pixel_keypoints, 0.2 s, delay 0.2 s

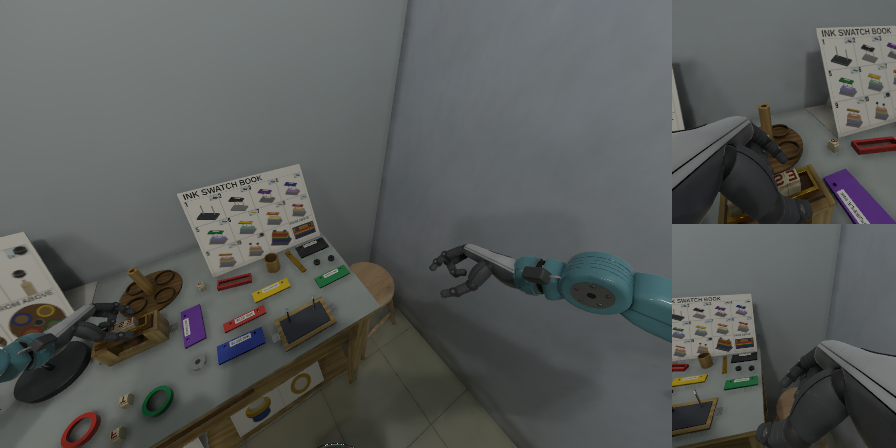R 227 118 485, -67 57 47, -2 -65 76, 33, tips 15 14 124, 15 80 126, 6 43 74. L -523 248 564, 52 39 76, 52 56 -64, 34, tips 15 -13 124, 15 -80 125, 6 -44 74. Base. Camera 653, 0 -76 -65

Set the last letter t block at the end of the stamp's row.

R658537500609598495598563505t500499500i500500500m500500500 L210629459282655454286623468t500500500i500500500m500500500
